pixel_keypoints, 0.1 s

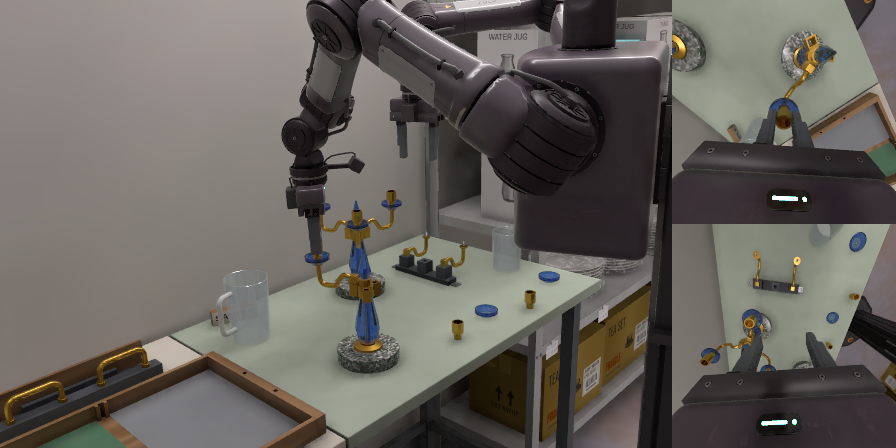R 180 -154 1509, 6 95 30, 82 12 -56, 62. L -36 39 1279, 9 95 29, 0 29 -96, 22. Base. Camera 638, -6 -95 -30

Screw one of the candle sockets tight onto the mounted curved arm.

R579312500 L473438500479538495480523506 B500500500
